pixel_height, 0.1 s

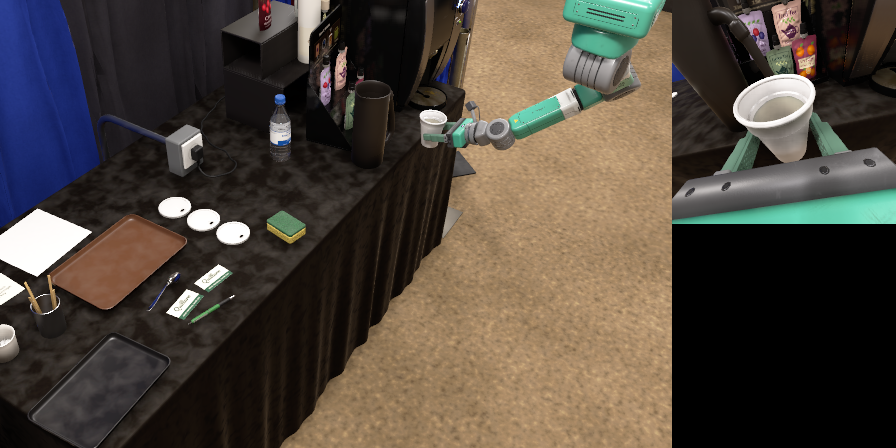R 352 1181 1857, -81 30 50, 52 0 85, 67. Base. Camera 1279, 3 65 76, 100 -4 0

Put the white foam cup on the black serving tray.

R432130098500500500498 B501563499
